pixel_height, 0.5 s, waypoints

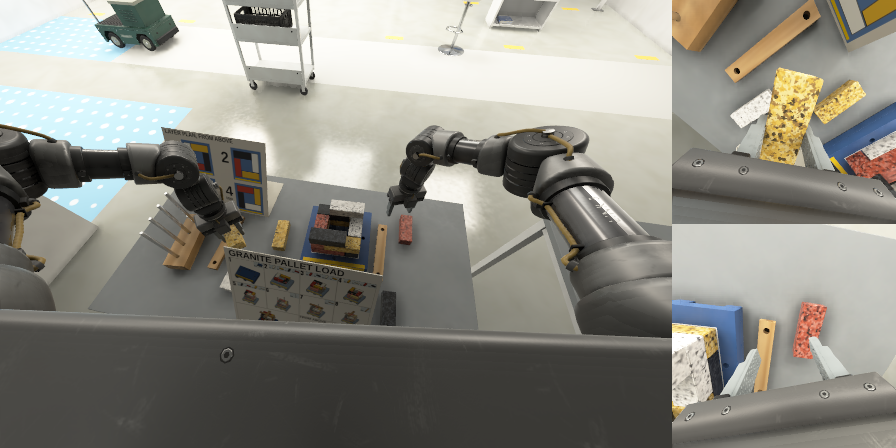R 229 670 462, -1 100 -1, 98 1 19, 68. L -327 625 340, 0 100 0, 87 0 49, 45. Base. Camera 802, 0 86 52, 100 0 0

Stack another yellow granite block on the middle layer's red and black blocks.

R410218073500541499500 L281209204501544500490 B500500500
